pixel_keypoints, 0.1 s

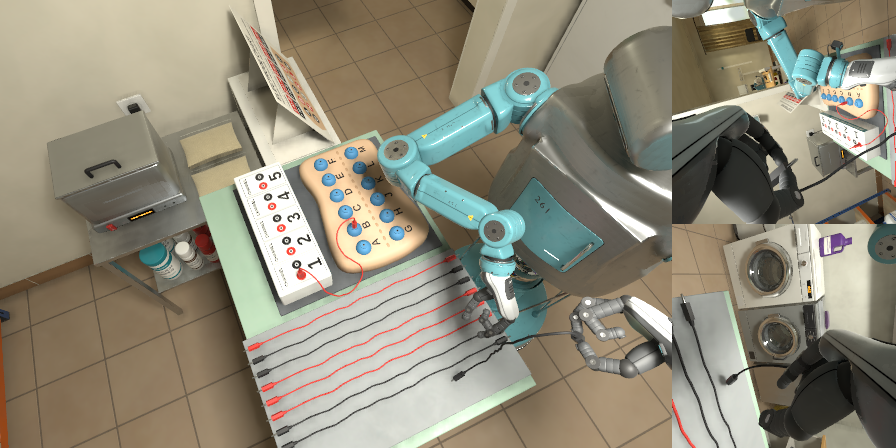R 295 212 858, -47 67 58, 56 73 -39, 17, tips 15 24 125, 15 70 125, 7 43 74. L 313 154 544, -82 30 48, 6 89 -45, 1, tips 18 -35 106, 19 -57 107, 7 -45 63. Base. Camera 1896, -3 -45 -89

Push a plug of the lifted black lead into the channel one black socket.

R684621498637658497647676500t500500500i500500500m500500500 L843646472732681476728661472t501491496i501507497m500500500 B500500500
